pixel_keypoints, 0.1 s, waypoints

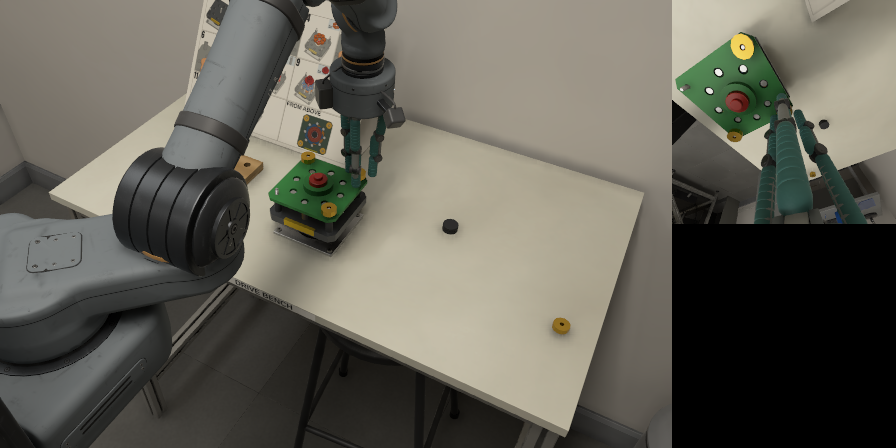R 40 -91 1070, 0 72 69, 28 -66 70, 31. Base. Camera 781, 0 -73 -69

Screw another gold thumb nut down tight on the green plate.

R523331501523433500522406501 B500500500
